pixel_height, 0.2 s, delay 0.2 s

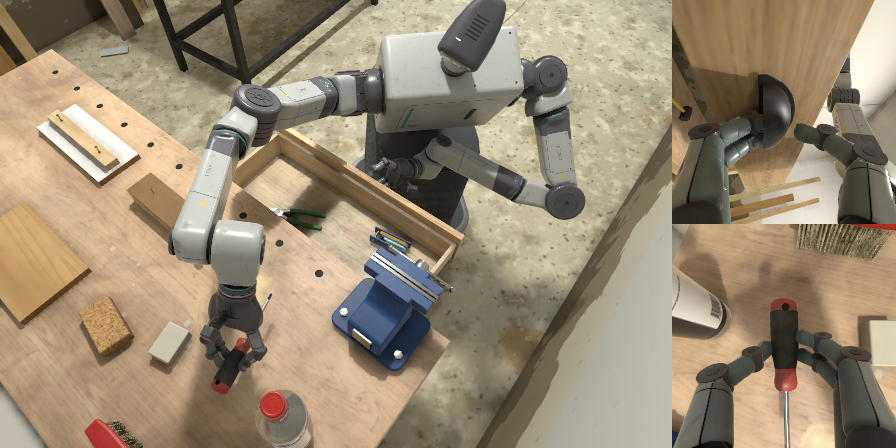R -200 776 219, -17 86 -49, -93 2 36, 23, tips 0 -20 144, 12 20 146, -12 20 146. L 62 959 762, -84 -26 -47, 22 -97 13, 14, tips 0 18 128, 12 -10 129, -12 -16 135. Camera 1014, -2 84 54, 100 2 0

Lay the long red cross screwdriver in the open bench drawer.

R253334241500492500485t500529485i500474489m500474489 L365180050502501499486t500495499i500501500m500508494
